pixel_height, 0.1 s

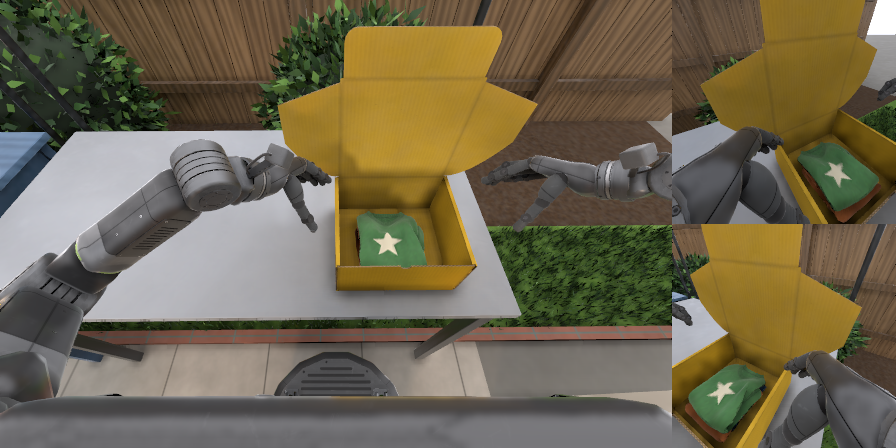R 326 403 333, -54 84 -8, -18 -2 98, 96, tips 15 -12 123, 21 104 125, 4 106 126, -13 107 122, -28 104 102. L -34 403 332, 53 84 -8, -17 2 -99, 96, tips 15 12 123, 21 -106 124, 4 -107 126, -12 -107 121, -28 -104 102. Base. Head 0 54. Camera 632, 0 82 57, 100 0 0

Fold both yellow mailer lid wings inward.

R517195234498508514500t500500500i500502499m500500500r500500500l501500500 L304195234499492485500t500500500i500500500m500501500r500500500l500500500 B500500500 E500499
